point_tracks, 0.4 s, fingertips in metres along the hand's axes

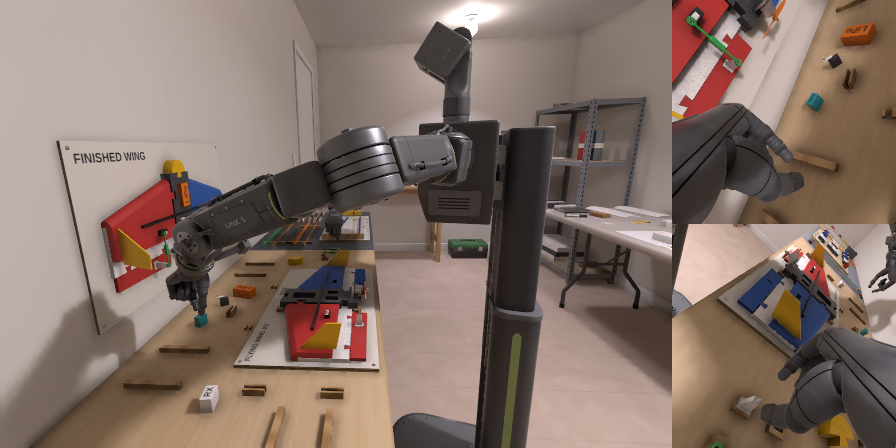R 9 59 1256, 4 97 22, -13 22 -97, 17, tips 12 19 105, 13 60 105, 5 37 62, -8 34 55, -18 33 50. L -277 168 660, 3 97 23, 72 14 -69, 6, tips 13 -26 105, 13 -52 105, 6 -37 62, -8 -34 55, -18 -32 50. Base. Camera 426, -3 -97 -23
0: (336.2, 207.4, 1.229)
1: (337.9, 237.0, 1.274)
2: (336.7, 239.6, 1.238)
3 thumb: (0.012, 0.019, 0.105)
4 index: (0.013, 0.060, 0.105)
5 middle: (0.005, 0.037, 0.062)
6 ring: (-0.008, 0.034, 0.055)
7 little: (-0.018, 0.033, 0.050)
10: (189.4, 249.8, 0.632)
11: (200.0, 308.8, 0.651)
12: (194.6, 304.8, 0.668)
13 thumb: (0.013, -0.026, 0.105)
14 index: (0.013, -0.052, 0.105)
15 middle: (0.006, -0.037, 0.062)
16 ring: (-0.008, -0.034, 0.055)
17 little: (-0.018, -0.032, 0.050)
base: (0.000, 0.000, 0.000)

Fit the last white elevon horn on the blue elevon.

0: (336.7, 211.5, 1.232)
1: (338.0, 240.9, 1.277)
2: (336.9, 243.6, 1.241)
3 thumb: (0.013, 0.019, 0.104)
10: (189.5, 249.7, 0.633)
11: (200.2, 308.7, 0.651)
12: (194.7, 304.7, 0.669)
13 thumb: (0.012, -0.026, 0.105)
14 index: (0.013, -0.053, 0.106)
15 middle: (0.005, -0.037, 0.062)
16 ring: (-0.008, -0.034, 0.056)
17 little: (-0.017, -0.032, 0.049)
